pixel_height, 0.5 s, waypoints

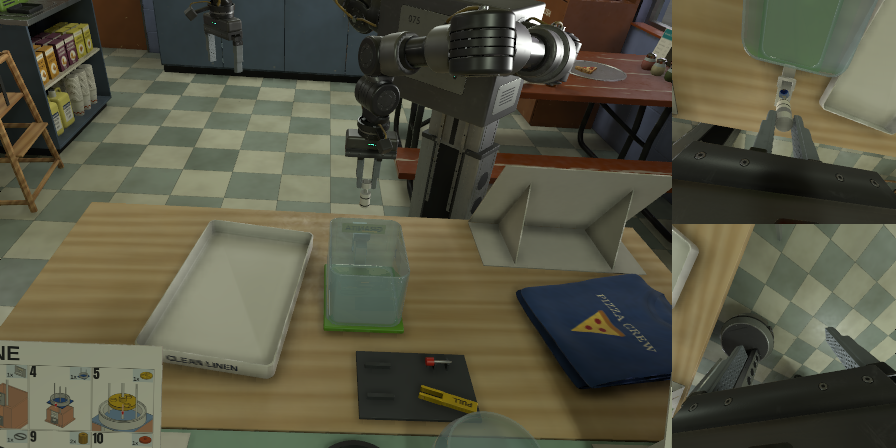R -280 438 1384, 0 100 0, -72 0 69, 110. L 107 568 990, 0 100 0, -100 0 0, 22. Base. Camera 781, 4 57 82, 100 -6 0

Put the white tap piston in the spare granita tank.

R224061342 L363203150500500500492 B500500500
